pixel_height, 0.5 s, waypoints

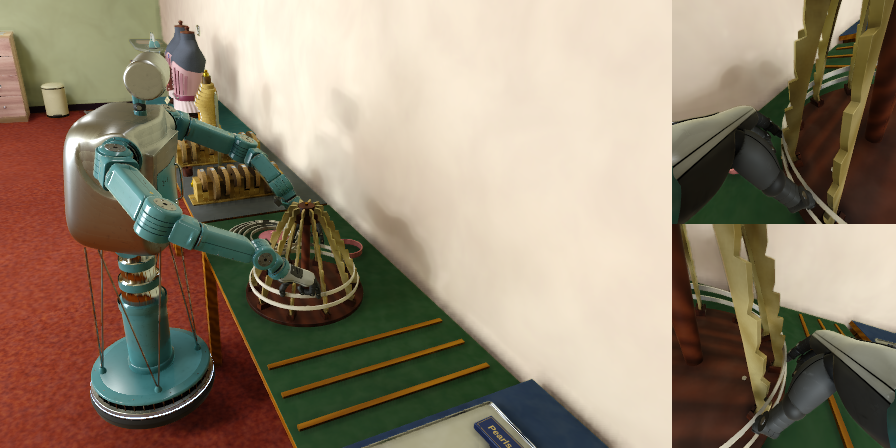R -66 854 1268, 0 94 34, 100 0 -1, 64, tips 16 -9 122, 15 97 126, 6 43 74. L -63 853 1595, 0 94 -34, -100 0 0, 64, tips 15 8 122, 16 -97 126, 6 -43 75. Base. Camera 950, 2 44 90, 100 -4 0

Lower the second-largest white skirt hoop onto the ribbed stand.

R301293094500500500485t504501500i502494502m500501500 L307243095500501500498t503499501i502502501m500500500 B500500500
